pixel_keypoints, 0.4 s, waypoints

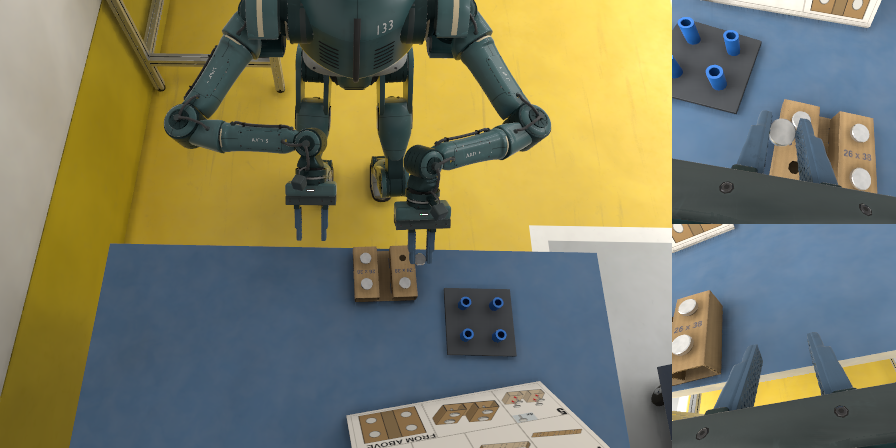R -56 25 1175, 0 97 23, -100 -1 3, 45. L 181 71 1101, 3 93 37, -100 3 1, 24. Base. Camera 1162, -2 -37 -93

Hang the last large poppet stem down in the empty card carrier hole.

R474437500 L571457520561535520575535519 B500500500
